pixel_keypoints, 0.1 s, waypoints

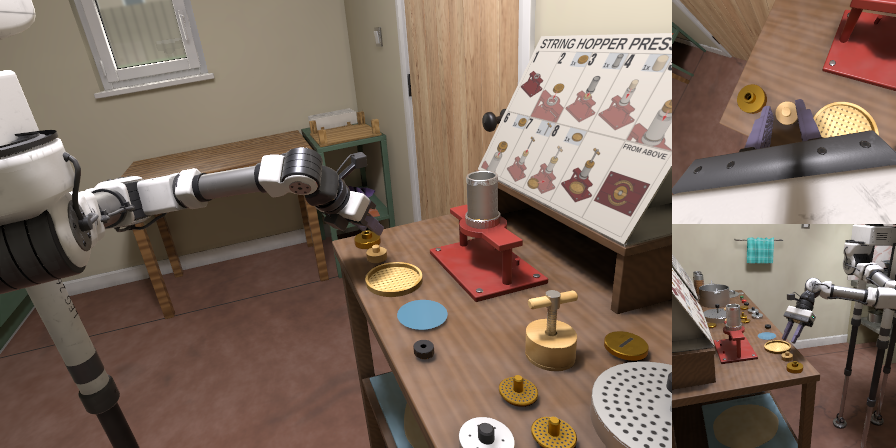R 70 5 925, 57 43 70, 69 20 -69, 32. Base. Camera 467, -15 -91 -40

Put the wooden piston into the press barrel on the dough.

R498464504522501503540508503 B500500500
